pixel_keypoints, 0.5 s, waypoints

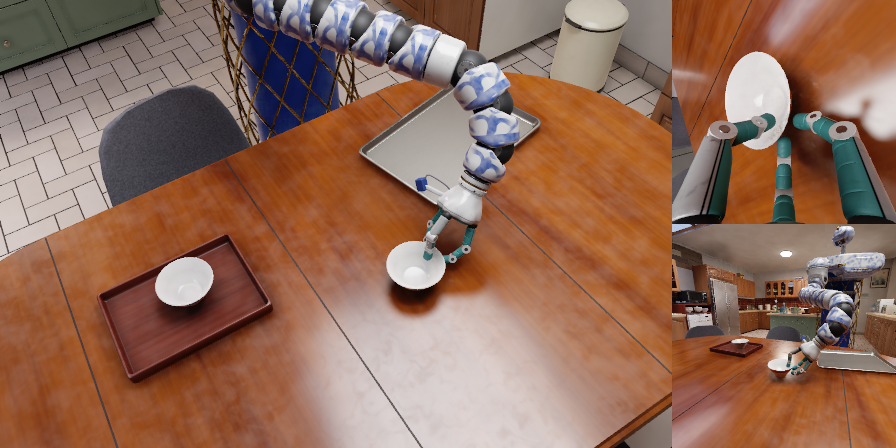R 199 59 1211, -43 85 32, 59 0 81, 25, tips 0 -20 146, 18 10 146, -18 10 146. Camera 1027, -7 -63 -77

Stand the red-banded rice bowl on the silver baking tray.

R621478508590553514596551502t500510500i493495500m507496500
